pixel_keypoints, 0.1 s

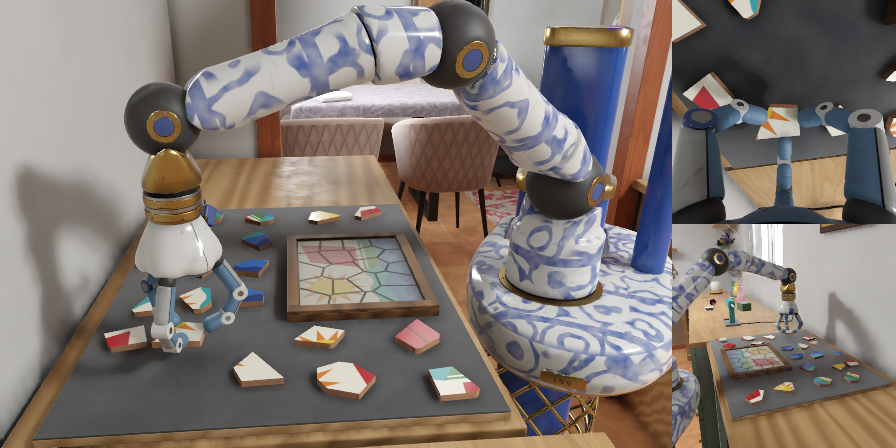R -172 129 651, 0 93 37, 79 22 -57, 35, tips 0 -28 133, 21 13 132, -21 12 132. Base. Camera 407, 0 -93 -37

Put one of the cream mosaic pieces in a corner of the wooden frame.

R374503535378628533390651534t500505498i495496497m506496496 B500500500
